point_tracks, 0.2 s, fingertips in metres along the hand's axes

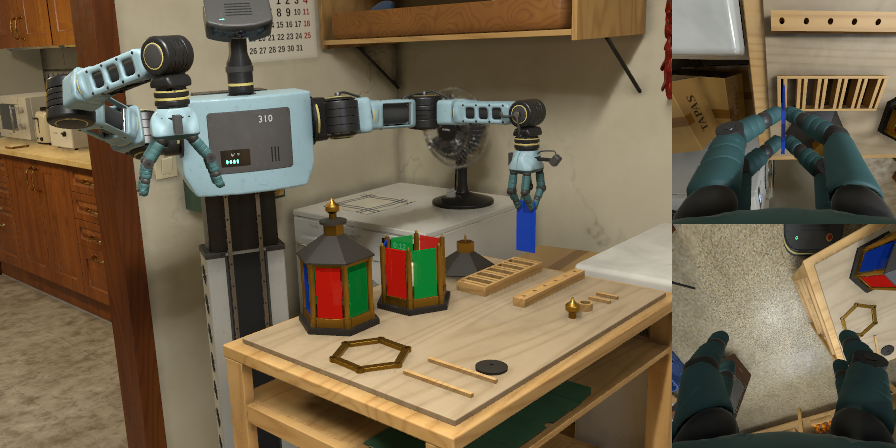R -274 -73 1381, 5 97 24, 95 -13 30, 112, tips 19 -66 131, 19 66 131, -19 66 131, -19 -66 131. L 468 -51 1924, 4 97 22, -72 18 -67, 0, tips 19 7 130, 19 -8 131, -19 -8 131, -19 6 131. Base. Camera 616, -6 -97 -24
0: (172.6, 113.6, 1.352)
1: (141.6, 185.9, 1.361)
2: (216.6, 177.7, 1.401)
3 thumb: (0.019, -0.066, 0.131)
4 index: (0.019, 0.066, 0.131)
5 middle: (-0.019, 0.066, 0.131)
6 ring: (-0.019, -0.066, 0.131)
10: (525.8, 153.8, 1.897)
11: (522.9, 203.0, 1.917)
12: (527.4, 201.7, 1.930)
13 thumb: (0.019, 0.007, 0.130)
14 index: (0.019, -0.008, 0.131)
15 middle: (-0.019, -0.008, 0.131)
16 ring: (-0.019, 0.006, 0.131)
base: (0.000, 0.000, 0.000)

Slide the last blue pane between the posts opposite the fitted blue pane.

0: (172.4, 113.5, 1.352)
1: (141.5, 185.9, 1.361)
2: (216.5, 177.5, 1.400)
10: (512.8, 146.3, 1.851)
11: (509.0, 196.5, 1.873)
12: (514.9, 195.4, 1.884)
13 thumb: (0.019, -0.004, 0.125)
14 index: (0.019, 0.010, 0.121)
15 middle: (-0.019, 0.010, 0.121)
16 ring: (-0.019, -0.012, 0.121)
